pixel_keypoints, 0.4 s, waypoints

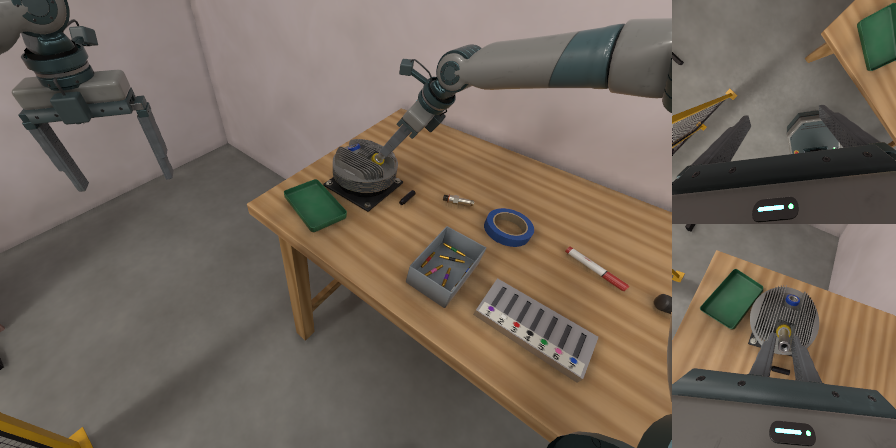R 135 -194 824, -37 35 86, 56 -66 51, 29. L -365 -83 568, 0 69 72, 97 -17 17, 128. Camera 622, 0 -69 -72

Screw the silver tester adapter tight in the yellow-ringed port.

R580338501555396506550371494 L252330500334418500243437500
